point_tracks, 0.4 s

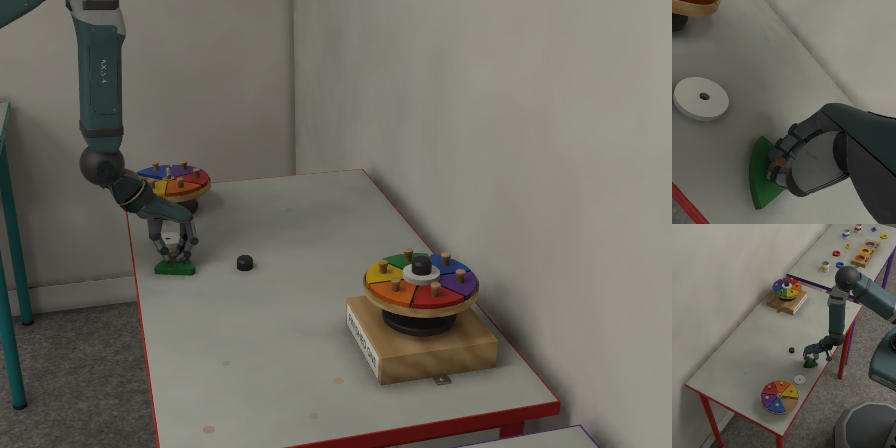R -308 59 1646, 0 91 41, 91 -17 38, 4, tips 16 38 124, 24 58 125, 6 57 125. Base. Camera 761, 0 -91 -41
0: (167.2, 195.6, 1.597)
1: (165.9, 255.5, 1.642)
2: (178.3, 253.1, 1.651)
3: (0.016, 0.038, 0.124)
4: (0.024, 0.058, 0.125)
5: (0.006, 0.057, 0.125)
base: (0.000, 0.000, 0.000)

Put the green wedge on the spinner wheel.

0: (165.1, 184.4, 1.595)
1: (164.9, 244.4, 1.641)
2: (175.2, 242.4, 1.649)
3: (0.017, 0.047, 0.121)
4: (0.023, 0.052, 0.123)
5: (0.006, 0.052, 0.123)
